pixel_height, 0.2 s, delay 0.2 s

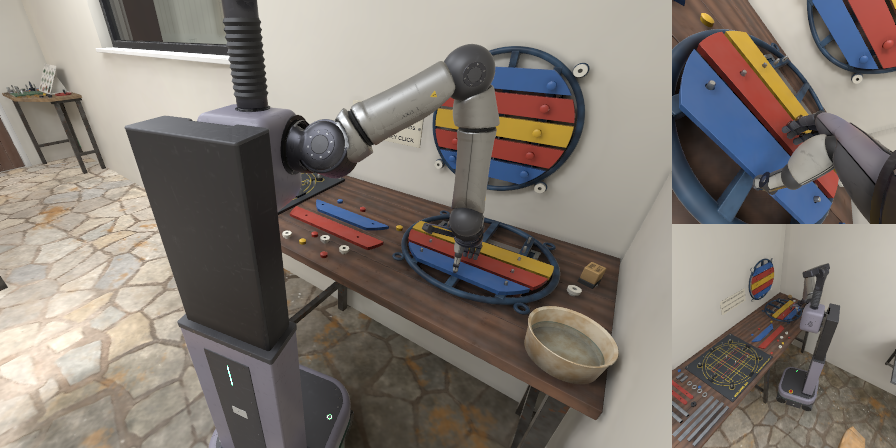R 332 533 699, 0 100 0, 62 0 78, 69, tips 13 0 104, 17 81 105, 4 81 105, -10 80 103. Base. Camera 594, 0 51 86, 100 0 0

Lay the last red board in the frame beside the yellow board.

R444245088500447500500t500499500i501499500m500498500r500501500 B500500500
